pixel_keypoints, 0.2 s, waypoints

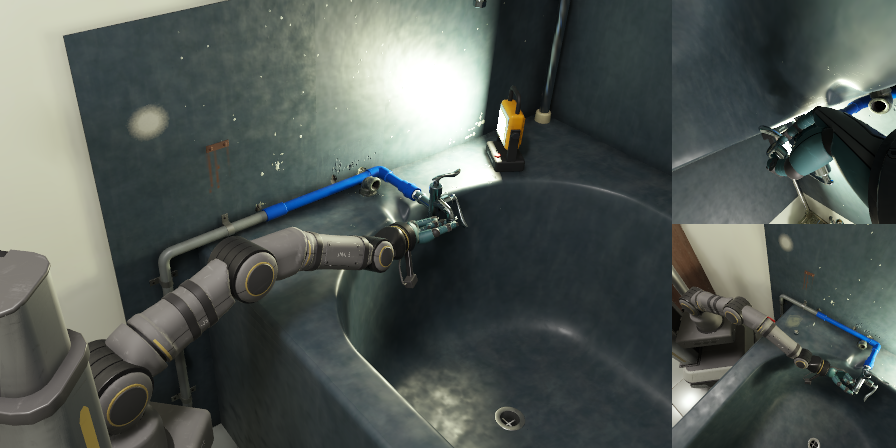R 232 0 1502, 96 -24 13, -18 -21 96, 14, tips 11 21 104, 13 57 105, 5 37 56. Camera 1442, 0 -81 -58

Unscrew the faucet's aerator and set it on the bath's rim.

R560524486617500497607495501t501496500i500505500m500500505
